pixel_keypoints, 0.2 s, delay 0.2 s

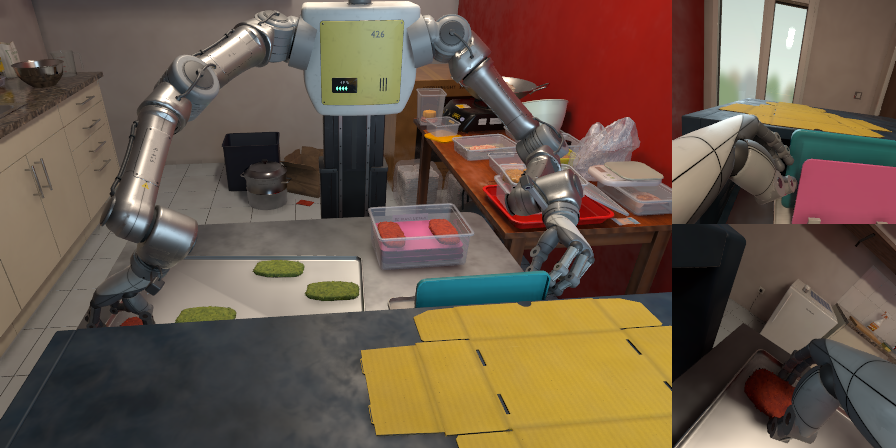R -385 203 866, -1 87 48, -100 0 -1, 56, tips 13 14 134, 25 86 135, 7 86 135, -11 43 67. L 358 105 833, -60 79 -9, -37 -18 91, 15, tips 16 -35 134, 25 -66 136, 7 -66 135, -11 -44 71. Base. Camera 614, -1 -87 -48

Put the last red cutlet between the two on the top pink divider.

R274568487305649488271649488t501508499i500496500m500496499r500501496 L738507499694584497707591502t500500500i500500500m500500500r500500500 B500500500
